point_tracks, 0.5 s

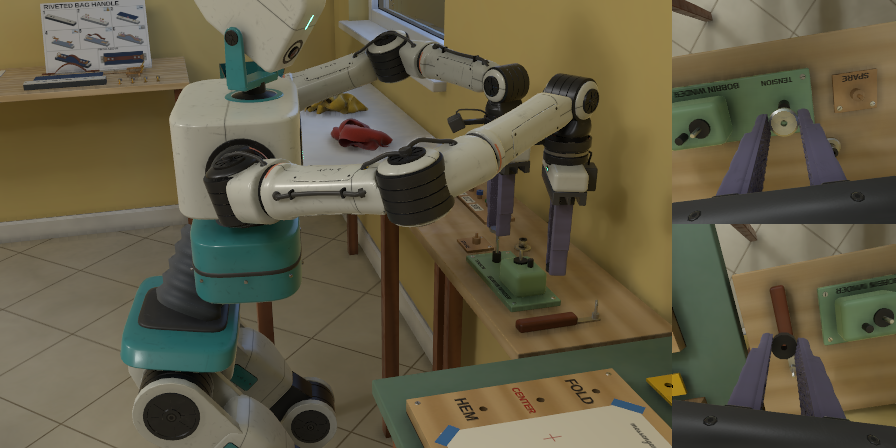R 339 59 1233, 2 92 38, 12 -38 92, 25. L 294 1 1448, 3 92 38, -21 -37 91, 31. Base. Camera 648, -3 -92 -38
0: (561.6, 188.1, 1.187)
1: (557.2, 267.7, 1.212)
2: (553.2, 255.3, 1.253)
10: (500.9, 160.5, 1.402)
11: (492.1, 218.6, 1.471)
12: (503.1, 229.0, 1.425)
base: (0.000, 0.000, 0.000)

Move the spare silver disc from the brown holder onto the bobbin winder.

0: (561.6, 188.0, 1.187)
1: (556.0, 264.1, 1.224)
2: (554.2, 258.6, 1.242)
10: (500.7, 167.5, 1.407)
11: (492.7, 225.8, 1.472)
12: (501.9, 234.7, 1.434)
